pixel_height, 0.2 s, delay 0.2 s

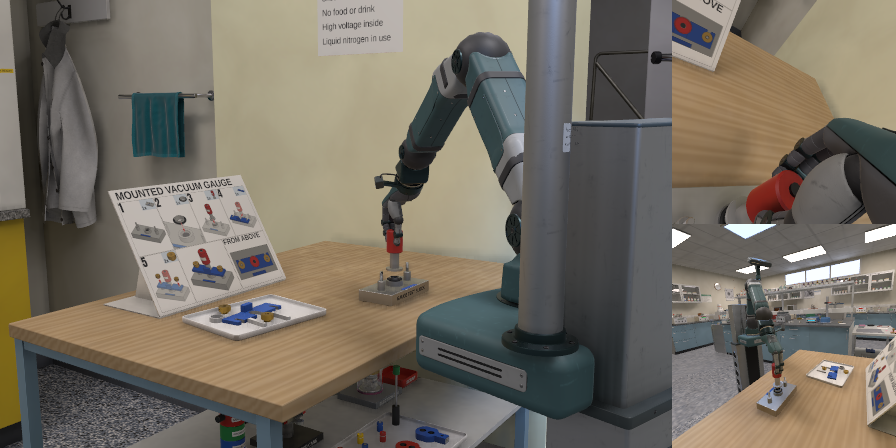R 132 315 1693, 0 100 0, -24 0 97, 31, tips 16 24 124, 21 70 125, 4 71 125. Base. Camera 455, 0 16 99, 100 1 0

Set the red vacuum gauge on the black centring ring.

R393239136501500500485t501514497i500492498m500495498
